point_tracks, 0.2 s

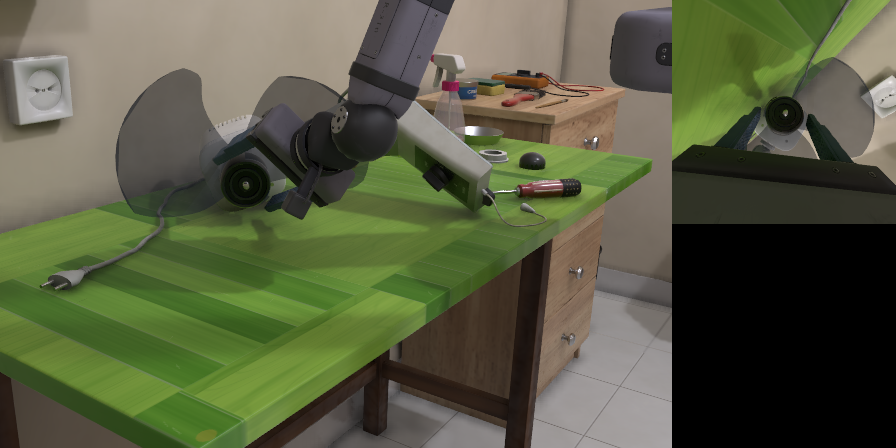R -118 -61 1057, -54 15 83, -68 -65 -33, 85. Camera 336, 1 -95 -31
0: (292.4, 159.1, 0.958)
1: (276.0, 203.8, 1.075)
2: (220.2, 152.1, 1.040)

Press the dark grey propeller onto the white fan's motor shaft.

0: (297.4, 156.9, 0.948)
1: (280.3, 202.2, 1.065)
2: (224.1, 150.0, 1.030)
